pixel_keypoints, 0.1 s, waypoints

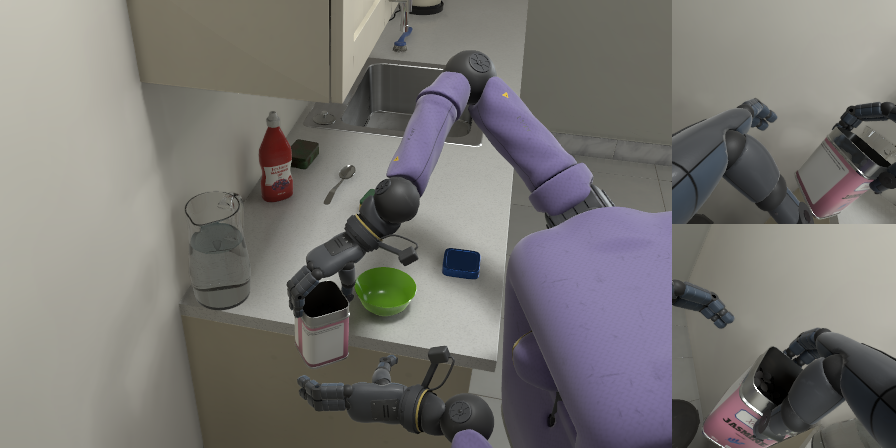R -23 125 1102, -21 84 49, -89 5 -45, 70, tips 17 -3 106, 26 82 107, 7 82 107. L 16 219 1044, -37 -28 89, 92 -23 32, 83, tips 15 30 92, 26 -112 93, 7 -112 93. Camera 929, 0 -81 -58

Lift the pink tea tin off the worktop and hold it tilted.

R501521500506612497464618503t501535499i500476498m500487500 L543775501539701501477731501t500501499i500499499m500500500
